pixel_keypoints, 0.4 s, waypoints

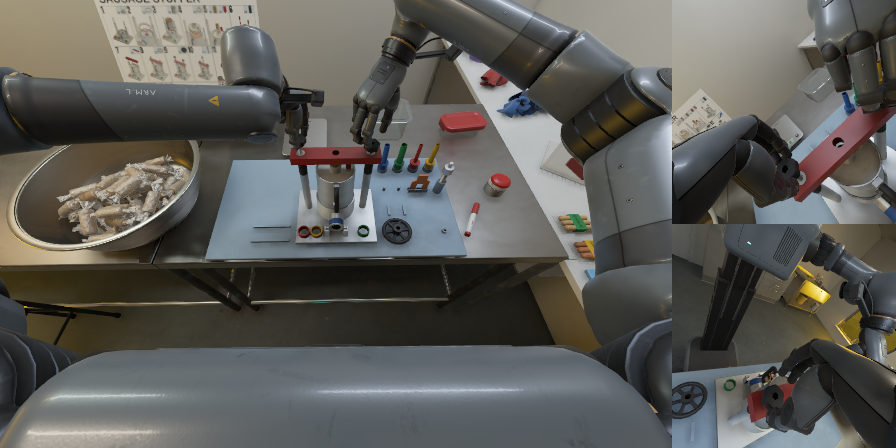R 86 -201 536, 0 53 85, -70 61 -38, 47, tips 17 15 124, 26 79 125, 6 78 124, -13 40 67. L -85 -199 545, 0 53 85, -12 84 -52, 27, tips 17 -23 123, 25 -66 125, 6 -67 124, -14 -42 56. Base. Head 0 58. Camera 653, 0 -52 -85

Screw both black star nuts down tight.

R546280501548353503527376498t500499500i500500500m500501500r500500500 L452282488460372497463358484t502483496i499510498m500507497r500501500 B500500500
